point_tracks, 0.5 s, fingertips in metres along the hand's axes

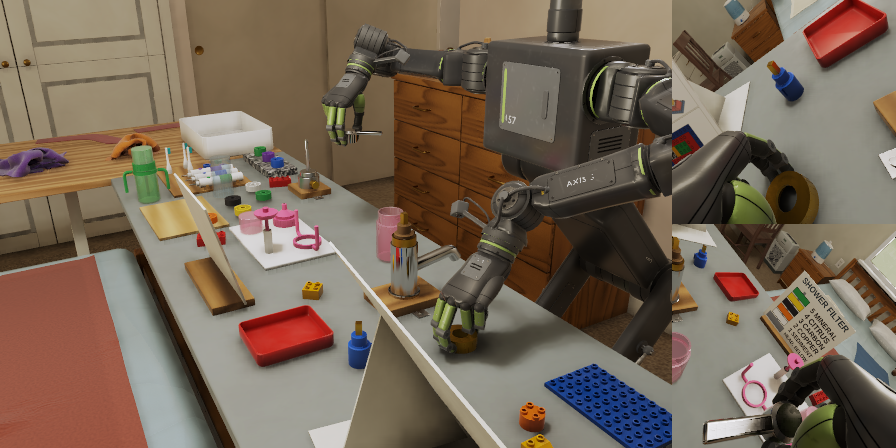R 26 -192 1343, 3 93 37, -66 30 -69, 30, tips 16 23 124, 24 68 125, 7 68 125, -10 43 56, -22 42 50. L 198 177 960, 4 93 37, 78 -26 56, 45, tips 15 -16 125, 25 -77 125, 6 -76 126, -10 -43 56, -22 -41 51. Base. Camera 546, -4 -93 -37
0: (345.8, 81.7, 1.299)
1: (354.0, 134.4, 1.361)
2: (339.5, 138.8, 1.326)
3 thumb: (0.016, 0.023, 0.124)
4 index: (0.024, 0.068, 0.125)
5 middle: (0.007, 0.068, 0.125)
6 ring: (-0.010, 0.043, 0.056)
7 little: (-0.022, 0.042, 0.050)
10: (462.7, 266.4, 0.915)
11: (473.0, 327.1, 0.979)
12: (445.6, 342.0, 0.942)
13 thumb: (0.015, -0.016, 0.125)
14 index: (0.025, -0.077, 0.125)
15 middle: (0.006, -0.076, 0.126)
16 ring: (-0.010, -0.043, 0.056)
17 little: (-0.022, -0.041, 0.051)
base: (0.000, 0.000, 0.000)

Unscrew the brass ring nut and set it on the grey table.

0: (345.6, 81.8, 1.299)
1: (351.7, 135.1, 1.355)
2: (341.6, 138.2, 1.331)
3 thumb: (0.018, 0.050, 0.116)
4 index: (0.022, 0.055, 0.121)
5 middle: (0.006, 0.055, 0.121)
7 little: (-0.021, 0.041, 0.051)
10: (462.7, 267.6, 0.916)
11: (475.5, 326.7, 0.983)
12: (443.4, 344.5, 0.940)
13 thumb: (0.016, -0.009, 0.125)
14 index: (0.024, -0.084, 0.125)
15 middle: (0.006, -0.083, 0.126)
16 ring: (-0.010, -0.043, 0.058)
17 little: (-0.021, -0.041, 0.052)
